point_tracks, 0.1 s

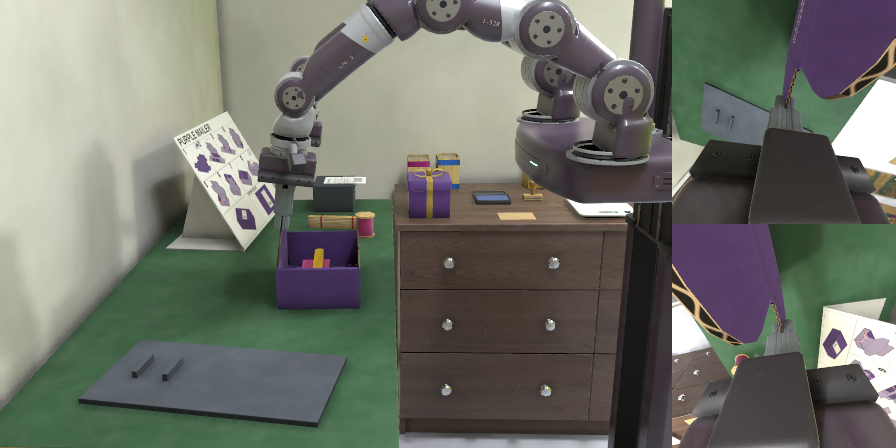R -90 -103 1625, -12 96 25, -99 -13 2, 2. L -94 -6 1314, -12 93 34, 99 10 6, 2. Base. Camera 561, -2 -96 -29
0: (299.5, 120.2, 1.595)
1: (298.4, 176.1, 1.625)
2: (288.2, 174.8, 1.625)
10: (287.7, 153.4, 1.273)
11: (287.3, 220.3, 1.314)
12: (274.7, 218.9, 1.313)
base: (0.000, 0.000, 0.000)

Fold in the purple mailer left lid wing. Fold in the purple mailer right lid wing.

0: (306.5, 122.5, 1.594)
1: (303.8, 178.5, 1.621)
2: (295.0, 176.8, 1.626)
10: (296.6, 154.8, 1.276)
11: (294.5, 220.9, 1.319)
12: (283.3, 220.4, 1.314)
